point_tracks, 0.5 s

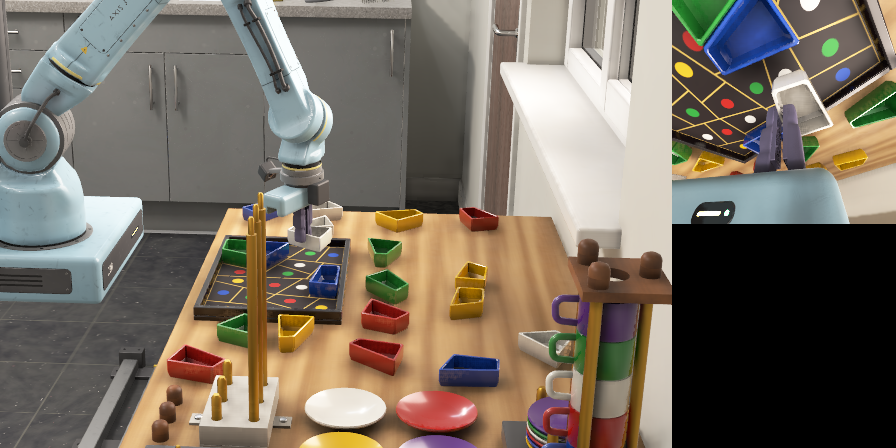R -53 14 1819, 1 93 36, 59 -30 75, 3. Base. Camera 678, 1 -95 -33
0: (300.7, 161.4, 1.776)
1: (298.2, 234.0, 1.810)
2: (307.0, 229.7, 1.828)
base: (0.000, 0.000, 0.000)

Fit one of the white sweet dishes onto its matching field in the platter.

0: (293.1, 162.8, 1.776)
1: (290.6, 235.4, 1.810)
2: (298.2, 231.8, 1.825)
